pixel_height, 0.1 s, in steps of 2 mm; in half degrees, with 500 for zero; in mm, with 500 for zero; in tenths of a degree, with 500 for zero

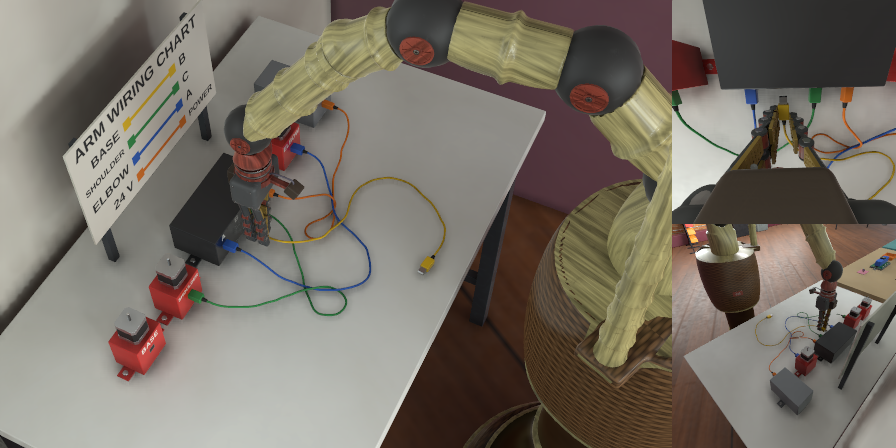R -160 1461 1086, 0 100 0, 43 0 90, 15. Base. Camera 2338, -1 80 60, 100 1 0

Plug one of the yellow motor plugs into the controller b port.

R259228438500500500485 B500500500
